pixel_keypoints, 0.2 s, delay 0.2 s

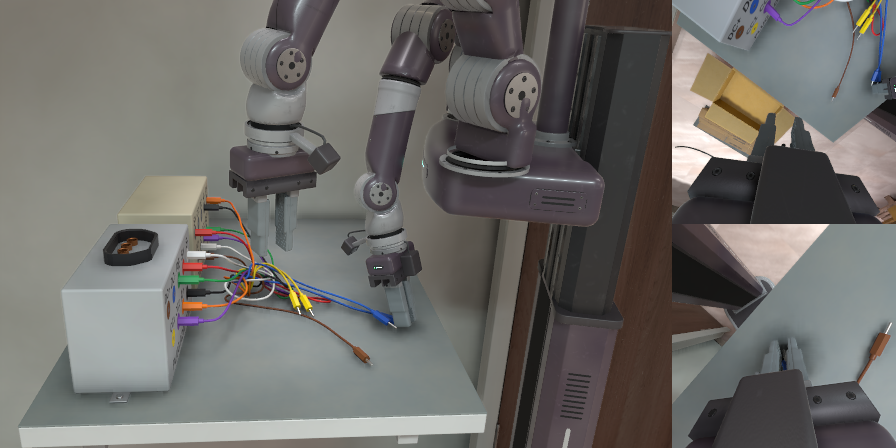R 118 160 1045, 23 96 18, -51 28 -81, 12. L -81 22 767, -6 92 39, 83 -17 53, 25. Base. Camera 524, 4 -94 -34

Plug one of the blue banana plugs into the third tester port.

R552541501570634499564643504 L437388500 B500500500
